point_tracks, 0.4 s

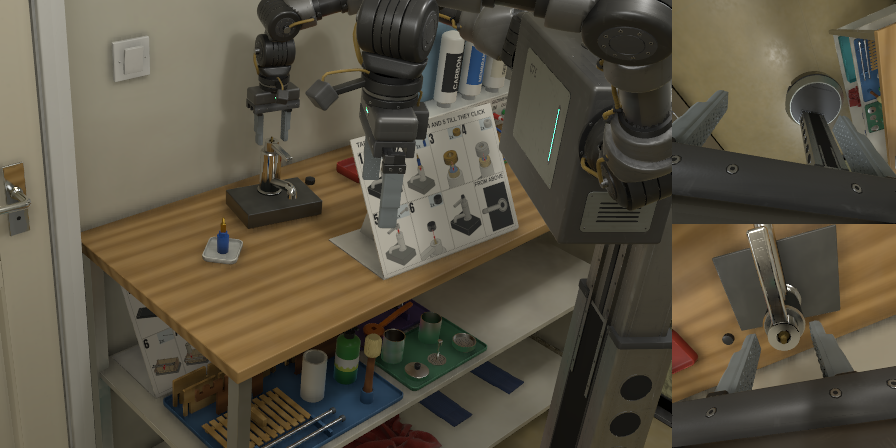R -146 -198 2124, -7 87 50, -87 19 -45, 52. L 52 -37 1119, -8 86 50, -12 -50 86, 110. Base. Camera 1890, 8 -87 -50
0: (272.7, 86.7, 2.064)
1: (285.0, 133.7, 2.140)
2: (256.4, 138.4, 2.108)
10: (388.5, 98.8, 1.059)
11: (369.7, 167.4, 1.175)
12: (387.4, 218.7, 1.063)
base: (0.000, 0.000, 0.000)

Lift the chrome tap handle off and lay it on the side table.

0: (272.6, 91.1, 2.069)
1: (284.8, 137.8, 2.145)
2: (256.2, 142.5, 2.113)
10: (388.7, 99.0, 1.059)
11: (369.9, 167.5, 1.174)
12: (387.6, 219.0, 1.063)
